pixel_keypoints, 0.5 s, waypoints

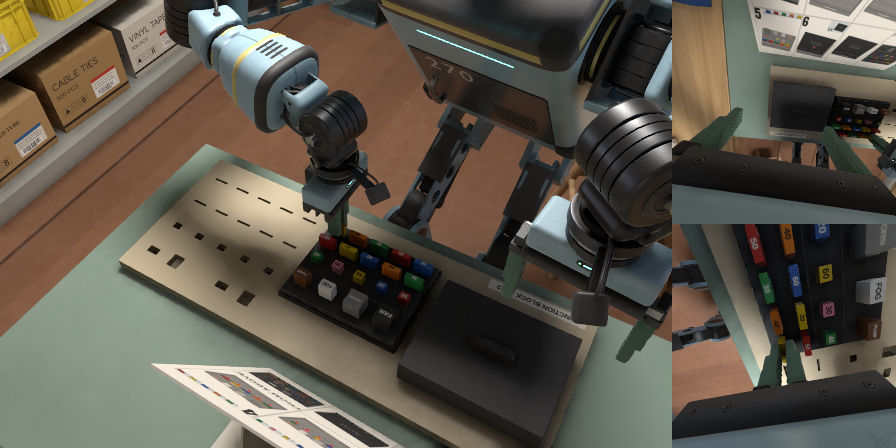R 3 1 994, 3 65 76, -52 66 -54, 8. L 227 89 613, 3 64 77, -79 -46 41, 110. Camera 819, -3 -64 -76

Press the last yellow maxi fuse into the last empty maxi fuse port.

R498430513504503510498515514 L765521500
